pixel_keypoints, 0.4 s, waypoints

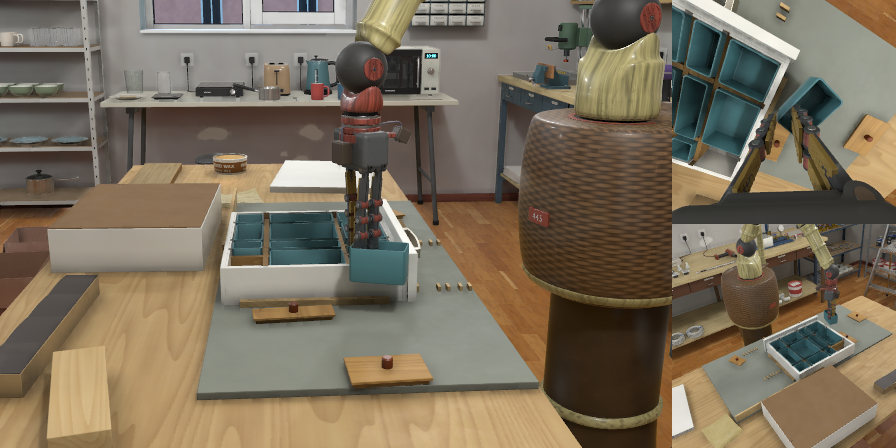R 40 21 1308, 0 97 26, 54 22 -81, 25. Base. Camera 509, 0 -96 -27

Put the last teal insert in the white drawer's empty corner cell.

R494370513493472506495477520 B500500500
